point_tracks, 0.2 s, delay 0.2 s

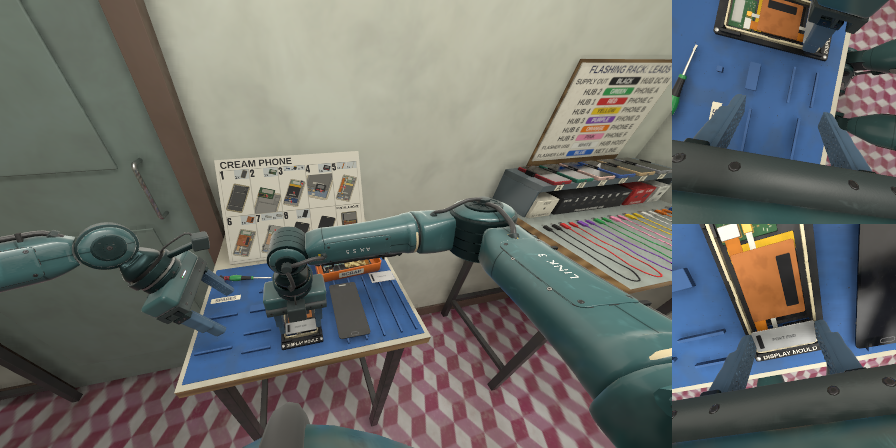R -76 213 481, 0 82 58, 98 -12 17, 65. L -224 166 441, 48 65 58, 20 57 -80, 80. Base. Camera 480, 0 -82 -58
0: (293.4, 285.6, 0.411)
1: (279.3, 326.1, 0.474)
2: (319.0, 318.5, 0.488)
10: (164.6, 275.6, 0.371)
11: (215.4, 331.1, 0.401)
12: (225.8, 286.9, 0.481)
base: (0.000, 0.000, 0.000)

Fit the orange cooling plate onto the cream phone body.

0: (294.2, 286.1, 0.413)
1: (277.9, 326.6, 0.475)
2: (320.7, 318.6, 0.491)
10: (164.6, 275.6, 0.371)
11: (215.3, 331.2, 0.401)
12: (225.8, 287.0, 0.481)
